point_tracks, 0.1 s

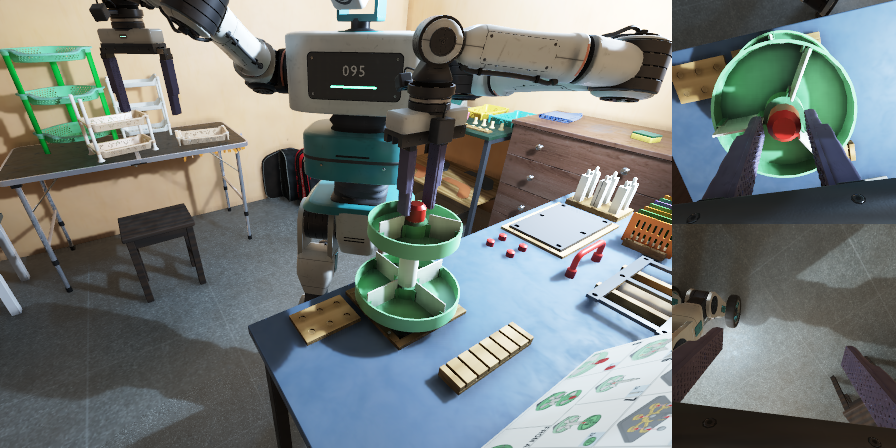R -446 -279 827, 0 86 50, -98 -10 18, 128. L 144 -35 616, 0 86 50, 88 -24 40, 44. Base. Camera 517, 0 -86 -50
0: (134.5, 51.2, 0.767)
1: (176.7, 108.3, 0.814)
2: (122.3, 105.5, 0.840)
10: (423.9, 136.8, 0.556)
11: (429.3, 199.4, 0.629)
12: (400.9, 207.2, 0.603)
base: (0.000, 0.000, 0.000)

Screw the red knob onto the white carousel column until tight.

0: (134.5, 51.1, 0.767)
1: (176.8, 108.3, 0.814)
2: (122.3, 105.5, 0.840)
10: (424.4, 136.8, 0.556)
11: (422.5, 196.9, 0.639)
12: (407.7, 210.1, 0.593)
